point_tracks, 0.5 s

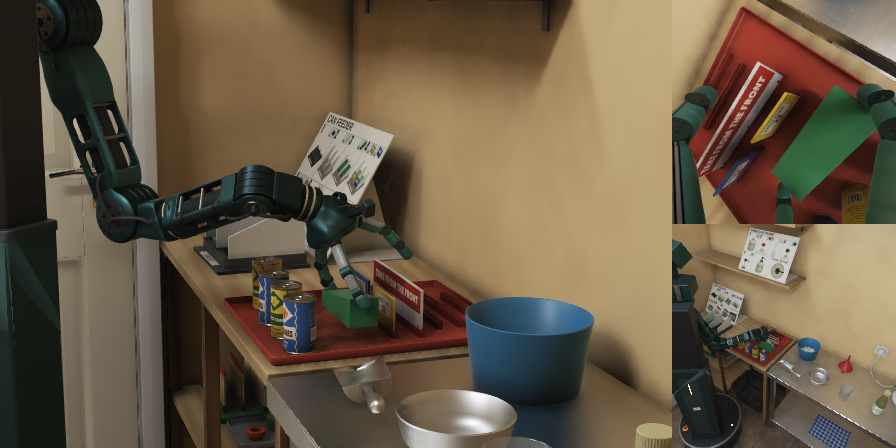R 52 93 1841, 53 81 25, -78 58 -23, 148, tips 0 -80 153, 74 42 151, -74 43 151. Base. Camera 587, 1 -98 -22
0: (328.0, 220.0, 1.811)
1: (405.7, 249.4, 1.861)
2: (326.7, 309.8, 1.822)
3: (0.000, -0.080, 0.153)
4: (0.074, 0.042, 0.151)
5: (-0.074, 0.043, 0.151)
base: (0.000, 0.000, 0.000)

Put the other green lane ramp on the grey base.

0: (310.0, 173.1, 1.887)
1: (370.9, 198.7, 1.975)
2: (319.7, 257.0, 1.897)
3: (0.000, -0.081, 0.153)
4: (0.065, 0.037, 0.154)
5: (-0.064, 0.037, 0.154)
